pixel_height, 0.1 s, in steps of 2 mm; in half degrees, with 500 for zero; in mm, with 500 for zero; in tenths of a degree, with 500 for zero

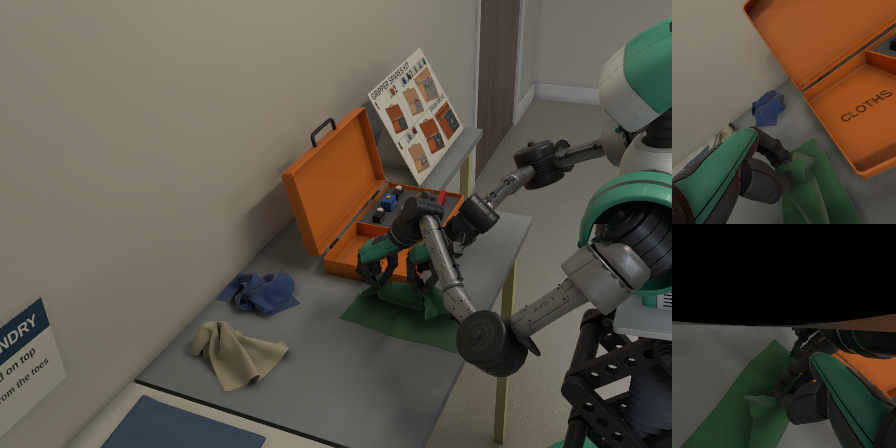R 128 949 1300, 0 100 -1, -92 0 39, 0, tips 17 48 120, 23 56 125, 2 50 122, -10 43 56, -22 42 51. L 35 954 1350, 1 100 0, 93 -1 -36, 0, tips 16 -42 122, 23 -56 124, 6 -56 124, -10 -43 56, -22 -42 51. Base. Camera 1838, -3 51 86, 100 6 0

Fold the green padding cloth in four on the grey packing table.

R425291442500500500500t503524486i497482492m503490493r500500500l501499500 L379281439t501493497i499504499m500503499r500500500l501500500 B500500500
